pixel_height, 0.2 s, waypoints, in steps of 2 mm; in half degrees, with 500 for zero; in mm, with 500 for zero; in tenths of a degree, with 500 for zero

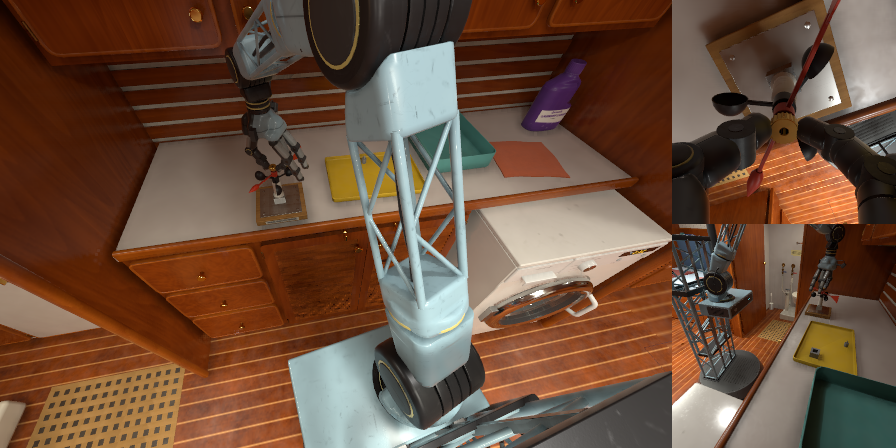R -196 512 659, 0 100 0, 97 0 -24, 18, tips 0 -22 175, 30 95 176, 0 19 178, -30 100 175. Base. Camera 1593, 0 77 64, 100 0 0

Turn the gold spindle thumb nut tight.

R271163542500495500488t500499500i500500500m500501500r500500500 B500500500
